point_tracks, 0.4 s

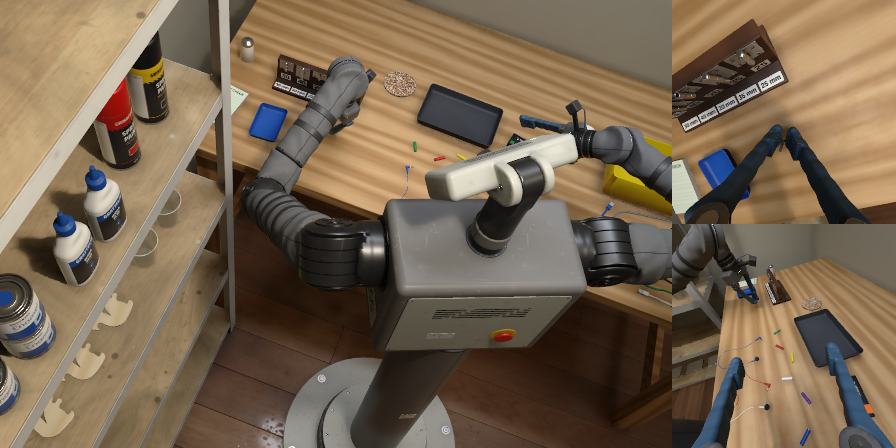R 424 -201 1720, -78 -13 62, 51 -70 50, 124. L -8 -252 1843, -14 29 95, 54 82 -17, 7. Camera 1495, 11 -50 -86
0: (561.9, 141.5, 1.646)
1: (501.0, 158.4, 1.684)
2: (524.4, 119.5, 1.756)
10: (338.6, 103.4, 1.729)
11: (334.7, 128.6, 1.840)
12: (329.1, 120.2, 1.845)

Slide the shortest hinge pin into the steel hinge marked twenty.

0: (561.8, 141.5, 1.646)
1: (501.0, 158.4, 1.684)
2: (524.4, 119.5, 1.756)
10: (342.5, 112.1, 1.710)
11: (333.7, 114.1, 1.829)
12: (325.7, 106.7, 1.820)
